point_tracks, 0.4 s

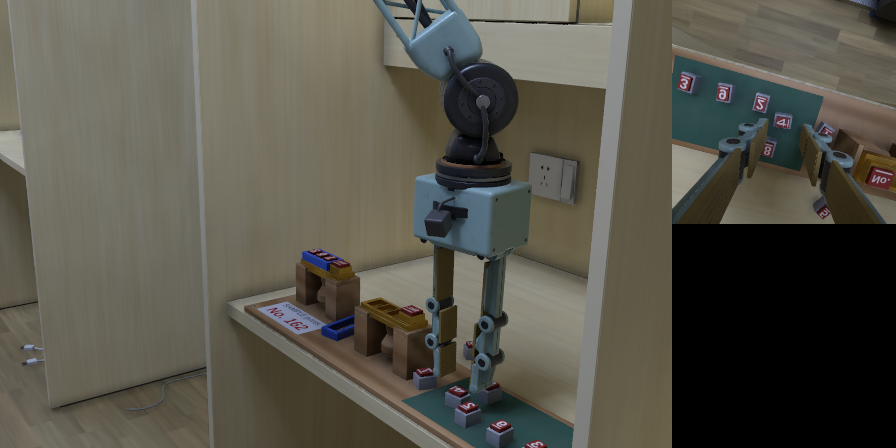R 162 178 1014, -1 96 27, -67 -20 71, 46. Camera 1258, 0 -96 -27
0: (466.8, 273.6, 0.982)
1: (483.1, 371.4, 0.991)
2: (442.2, 354.3, 1.038)

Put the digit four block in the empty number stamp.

0: (467.3, 281.7, 0.982)
1: (483.6, 379.6, 0.990)
2: (443.2, 362.0, 1.038)
